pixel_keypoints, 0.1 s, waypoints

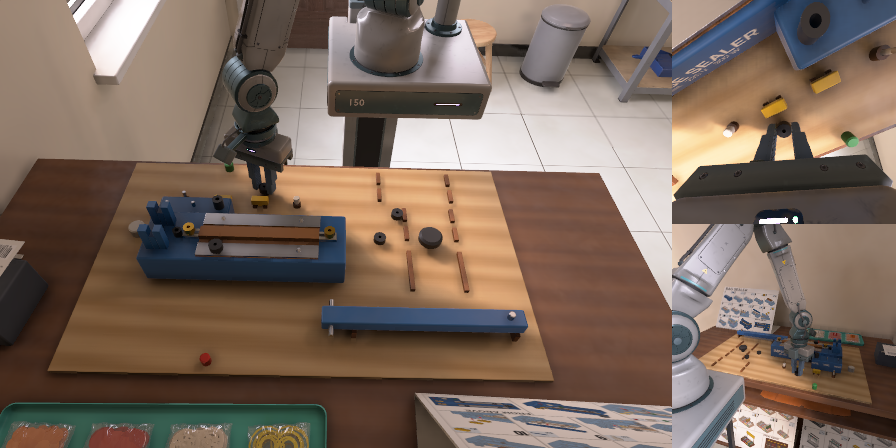R -140 -76 855, -3 63 77, -92 -32 23, 21. Base. Camera 646, 3 -63 -77

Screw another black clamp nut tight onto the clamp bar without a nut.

R416349458432428465417423460 B500500500
